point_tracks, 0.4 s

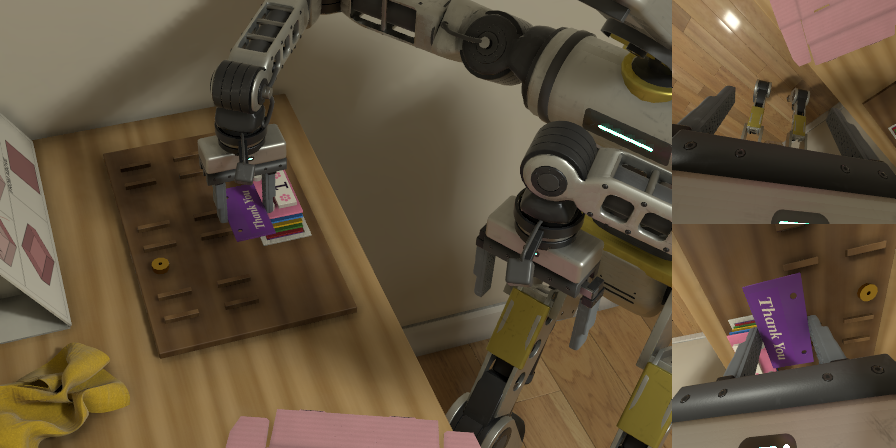R -128 -23 1578, -2 73 68, -94 22 -26, 55. L 210 92 1210, -1 73 68, -77 -44 46, 110. Base. Camera 1159, 1 -73 -68
0: (240.8, 139.7, 1.496)
1: (269.7, 200.8, 1.587)
2: (218.3, 212.1, 1.568)
10: (544.8, 227.7, 1.128)
11: (479.1, 280.6, 1.240)
12: (581.7, 337.8, 1.181)
base: (0.000, 0.000, 0.000)

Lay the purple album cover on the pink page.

0: (281.0, 107.9, 1.548)
1: (305.5, 169.3, 1.639)
2: (258.7, 178.7, 1.622)
10: (545.0, 227.7, 1.128)
11: (479.2, 280.7, 1.240)
12: (581.9, 337.9, 1.181)
